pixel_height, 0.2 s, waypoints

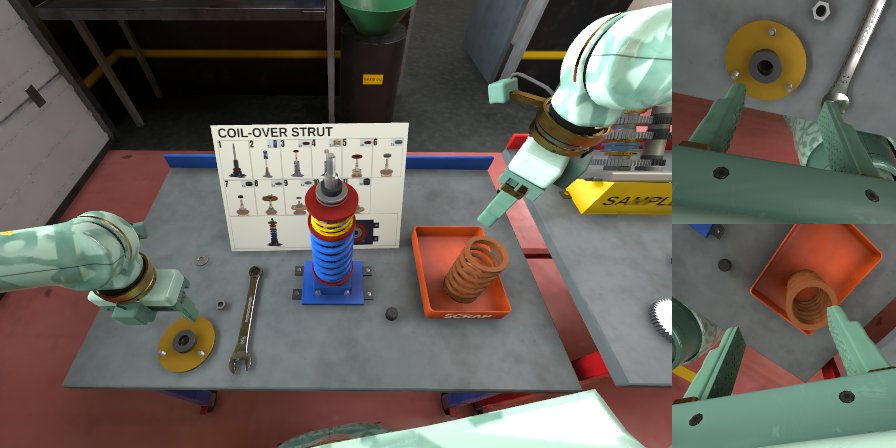R 242 331 291, -8 99 7, 64 0 77, 70. L -283 499 183, -1 100 1, 100 1 0, 62. Base. Head -10 53. Camera 639, 0 80 60, 100 0 0

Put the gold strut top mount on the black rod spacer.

R498200308 L168325103501500500500 B500500500 E501500
